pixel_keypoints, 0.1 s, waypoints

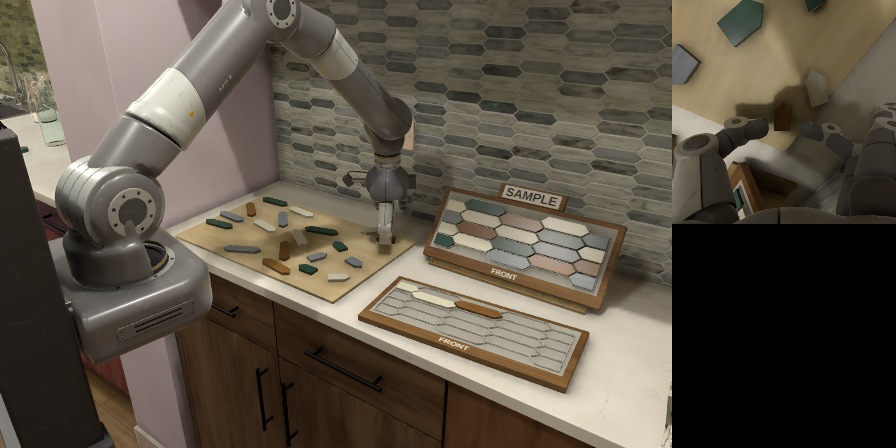R 123 21 1322, 4 88 48, 16 -48 86, 37, tips 0 -31 158, 30 122 160, 0 29 160, -30 125 157. Base. Camera 620, -3 -90 -43

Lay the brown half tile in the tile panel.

R550451504550526508551511500t500505500i500504496m500495500r500500500 B500500500
